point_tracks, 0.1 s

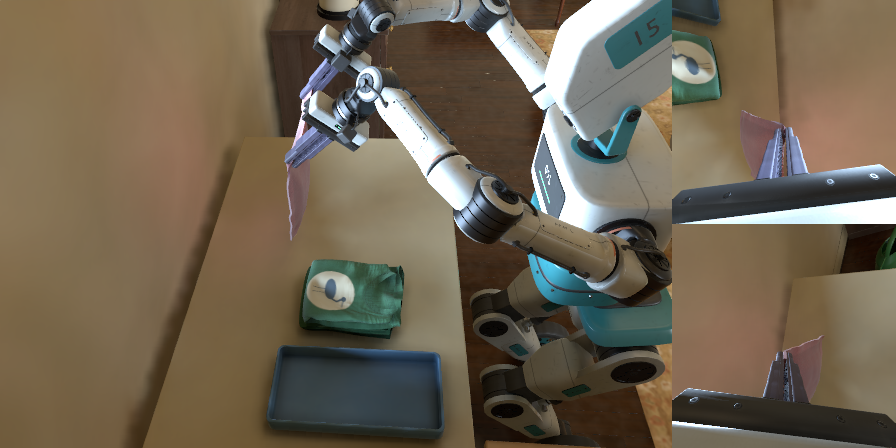R -70 -311 1303, -60 52 61, 80 46 39, 3. L -88 -137 1134, -63 43 65, -77 -41 -48, 8. Base. Camera 1790, -5 -70 -72
0: (336.1, 58.4, 1.230)
1: (302.1, 90.8, 1.298)
2: (309.9, 96.1, 1.308)
10: (328.6, 126.6, 1.056)
11: (287.5, 154.5, 1.127)
12: (298.3, 160.8, 1.140)
base: (0.000, 0.000, 0.000)

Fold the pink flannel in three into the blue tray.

0: (336.1, 58.3, 1.230)
1: (302.5, 91.0, 1.299)
2: (309.6, 95.8, 1.307)
10: (328.7, 126.4, 1.056)
11: (288.0, 154.6, 1.127)
12: (298.0, 160.4, 1.140)
